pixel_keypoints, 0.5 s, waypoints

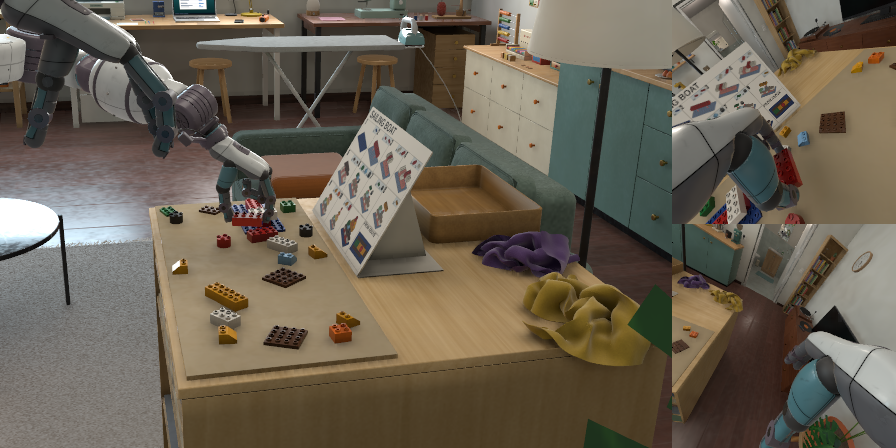R -264 -99 979, -3 94 34, 100 3 0, 119, tips 21 -14 152, 30 130 154, 6 130 155. L -189 -21 1889, -1 94 34, -100 -2 2, 38, tips 22 -17 153, 21 -96 155, 9 -55 78. Base. Camera 736, 2 -94 -35

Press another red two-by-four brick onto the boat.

R256204500203365501325369500 L420380571412456567430454572t501485498i502515498m500500500 B500500500
